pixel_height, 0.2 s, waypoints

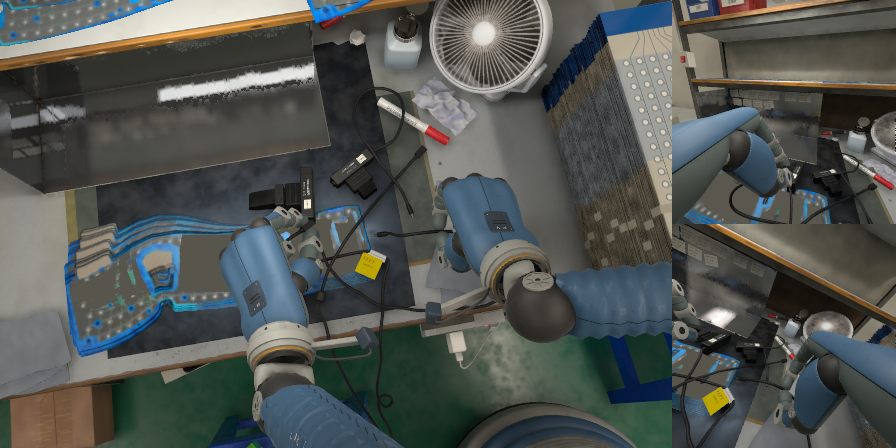R 179 982 223, -12 99 5, -4 -5 100, 0, tips 30 59 176, 33 86 179, 11 71 108, -18 67 95. L -53 938 214, 29 80 53, 66 24 -71, 0, tips 27 -60 197, 30 -88 200, 11 -72 101, -19 -69 90. Camera 1066, 0 97 23, 100 0 0

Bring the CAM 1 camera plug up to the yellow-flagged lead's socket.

R441230084t499503499i500496498m500500500r500500500 L301229128500500500500t508473490i504524490m500501501r500501500
